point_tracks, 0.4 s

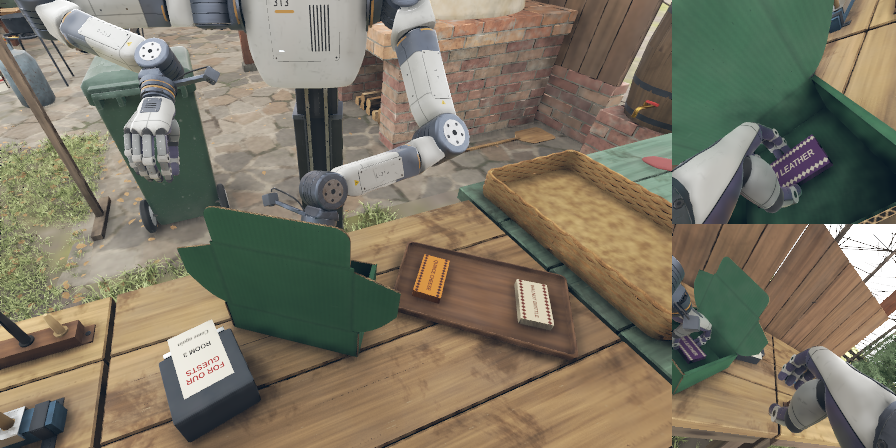R -318 -100 677, 4 93 36, 8 36 -93, 35, tips 15 22 124, 21 72 126, 4 72 125, -13 72 122, -27 74 109. L -62 149 703, 2 75 66, 27 -64 72, 45, tips 15 -15 124, 24 -75 125, 6 -75 125, -10 -43 56, -22 -42 51. Base. Camera 605, -2 -75 -66
0: (154.6, 104.8, 0.634)
1: (174.0, 167.7, 0.703)
2: (163.5, 174.0, 0.652)
3: (0.015, 0.022, 0.124)
4: (0.021, 0.072, 0.126)
5: (0.004, 0.072, 0.125)
6: (-0.013, 0.072, 0.122)
7: (-0.027, 0.074, 0.109)
10: (298.5, 256.2, 0.624)
11: (309.0, 285.3, 0.726)
12: (298.3, 311.2, 0.679)
13: (0.015, -0.015, 0.124)
14: (0.024, -0.075, 0.125)
15: (0.006, -0.075, 0.125)
16: (-0.010, -0.043, 0.056)
17: (-0.022, -0.042, 0.051)
base: (0.000, 0.000, 0.000)

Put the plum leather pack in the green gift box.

0: (154.7, 104.8, 0.634)
1: (174.1, 167.7, 0.704)
2: (163.7, 174.1, 0.652)
3: (0.015, 0.021, 0.124)
4: (0.021, 0.073, 0.125)
10: (298.9, 259.7, 0.630)
11: (308.3, 290.7, 0.728)
12: (299.9, 311.2, 0.691)
13: (0.015, -0.016, 0.124)
17: (-0.021, -0.042, 0.051)
